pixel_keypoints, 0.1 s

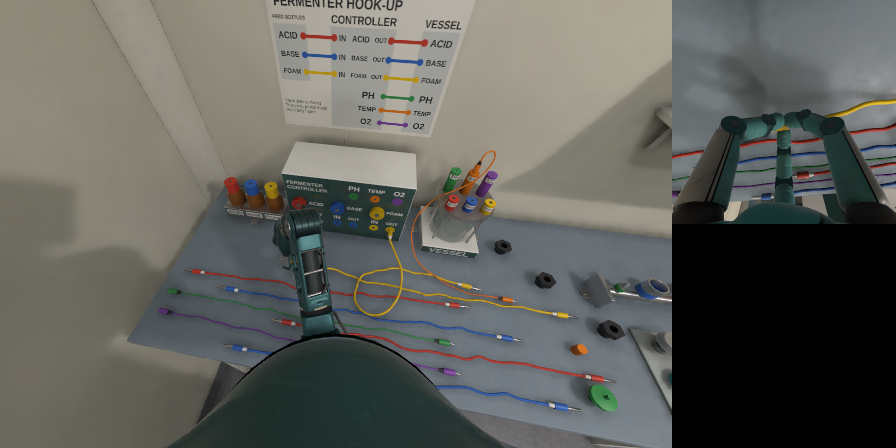R -114 101 745, 0 61 79, 65 60 -47, 6, tips 0 -8 149, 7 4 149, -16 9 152. Base. Camera 695, 0 -61 -79

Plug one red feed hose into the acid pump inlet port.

R453514501457547498461553503t500508495i486492491m521488487 B500500500
